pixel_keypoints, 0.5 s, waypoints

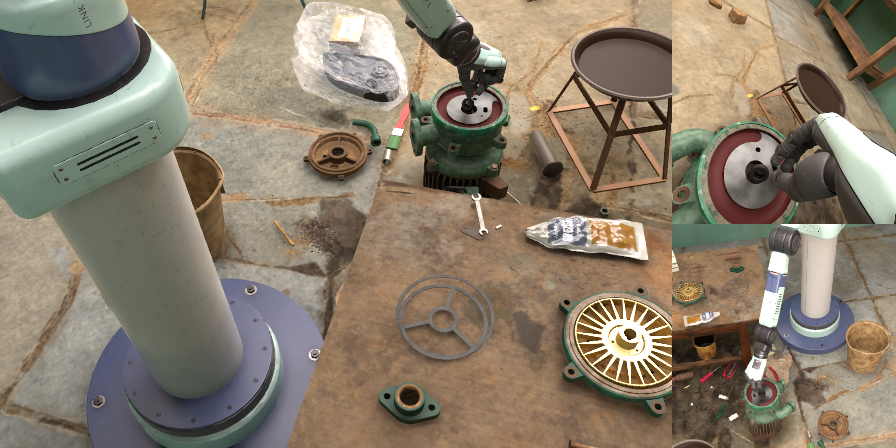R 279 -273 1287, 9 62 78, 75 -55 35, 2, tips 15 38 125, 24 55 125, 6 56 125, -10 40 66, -22 39 60. Camera 1187, -6 -64 -77

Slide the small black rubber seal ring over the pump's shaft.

R628237498625310501630304499t500500500i499501500m500500500r500500500l500500500
